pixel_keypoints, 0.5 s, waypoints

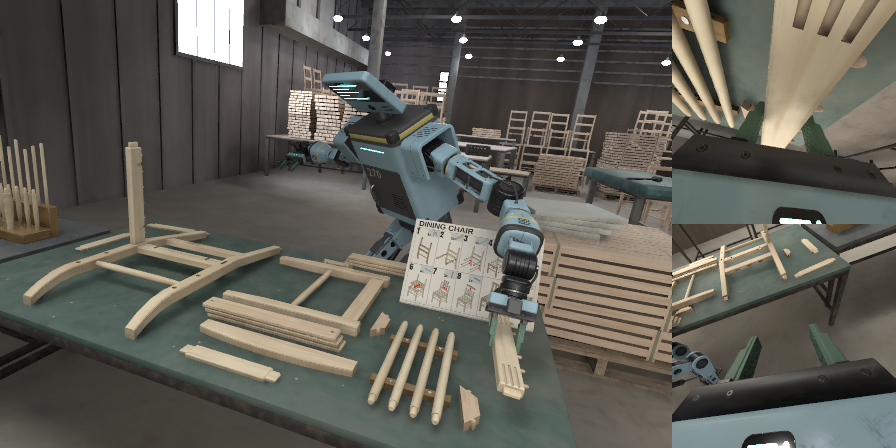R -281 -318 2318, -47 64 -61, -87 -20 46, 68. L 412 299 1002, -27 95 -19, 95 22 -24, 50. Base. Camera 1182, 8 -96 -26

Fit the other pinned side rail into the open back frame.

R461398500456417500444414500 L645586501634658525616643494 B500500500
